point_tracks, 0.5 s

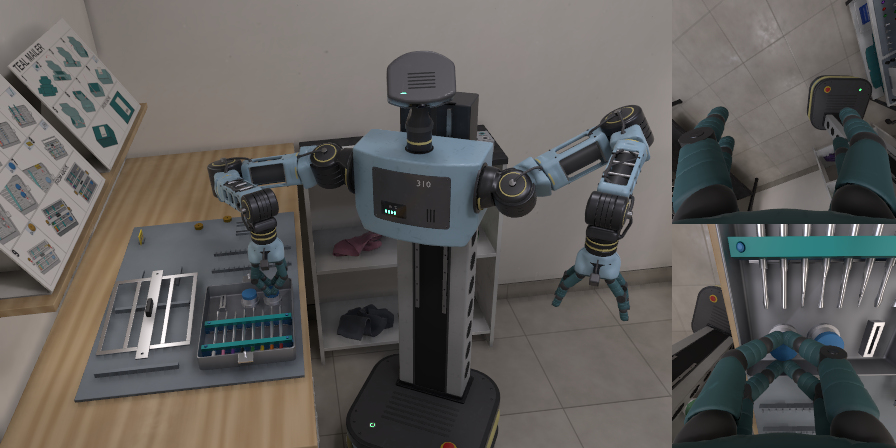R -157 147 1570, 6 85 52, -99 9 -4, 0, tips 19 -7 131, 19 5 132, -19 5 131, -19 -7 131. L 528 163 1353, 6 85 51, -91 -17 39, 112, tips 19 66 131, 19 -66 131, -19 -66 131, -19 66 131. Base. Camera 980, -6 -86 -51
0: (264.0, 242.3, 1.508)
1: (273.9, 283.7, 1.571)
2: (265.5, 284.5, 1.570)
3: (0.019, -0.007, 0.131)
4: (0.019, 0.005, 0.132)
5: (-0.019, 0.005, 0.131)
6: (-0.019, -0.007, 0.131)
10: (598.3, 253.5, 1.291)
11: (557.0, 295.0, 1.379)
12: (624.2, 308.6, 1.327)
13: (0.019, 0.066, 0.131)
14: (0.019, -0.066, 0.131)
15: (-0.019, -0.066, 0.131)
16: (-0.019, 0.066, 0.131)
base: (0.000, 0.000, 0.000)

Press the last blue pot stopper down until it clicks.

0: (265.2, 247.5, 1.517)
1: (275.1, 288.4, 1.579)
2: (266.8, 289.3, 1.578)
3: (0.019, 0.005, 0.125)
4: (0.019, -0.013, 0.122)
5: (-0.019, -0.012, 0.122)
6: (-0.019, 0.010, 0.123)
10: (598.6, 253.6, 1.291)
11: (557.3, 295.0, 1.379)
12: (624.5, 308.6, 1.328)
